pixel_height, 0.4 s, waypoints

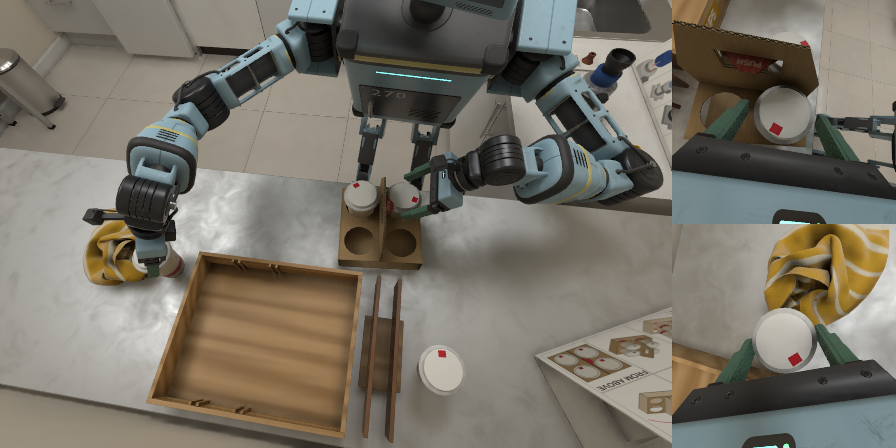R -429 627 237, -44 89 -14, -32 -1 95, 83. L 145 618 367, -66 74 11, 16 0 99, 94. Base. Camera 726, -3 90 43, 100 4 0

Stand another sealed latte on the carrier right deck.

R156233184499465500492 L429204149504479495500 B500500500
